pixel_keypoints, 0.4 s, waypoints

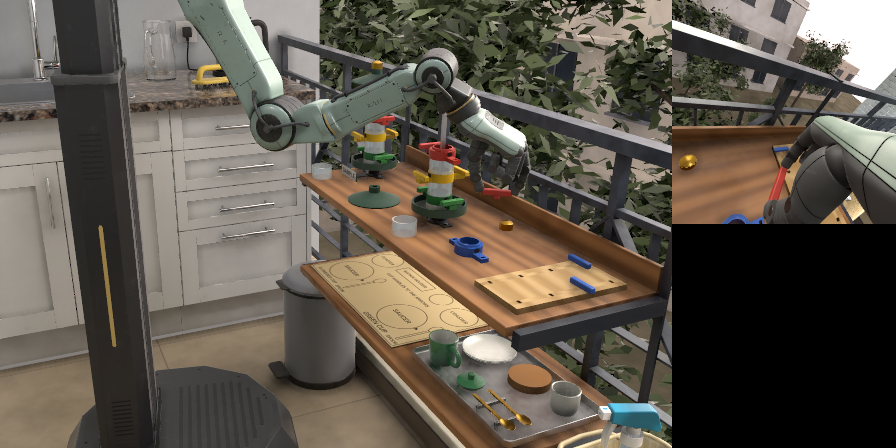R 316 -74 1363, 5 86 50, 95 11 -29, 32, tips 20 20 149, 20 89 150, 8 53 76, -13 51 68. Base. Camera 570, 1 -93 -36

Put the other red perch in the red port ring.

R643306557626389548643389563t501520497i502481496m500500500r500499501 B500500500
